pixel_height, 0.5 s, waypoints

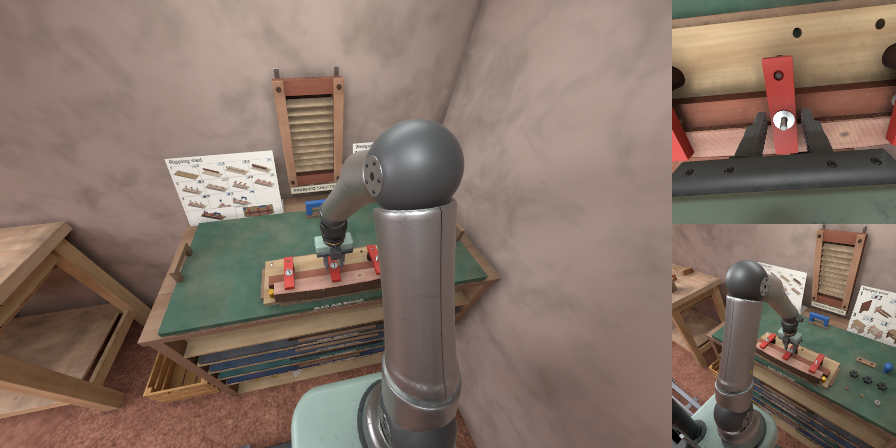R -7 610 449, 0 100 0, 98 0 18, 39. Base. Camera 718, 0 69 72, 100 0 0

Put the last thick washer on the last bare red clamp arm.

R348253149
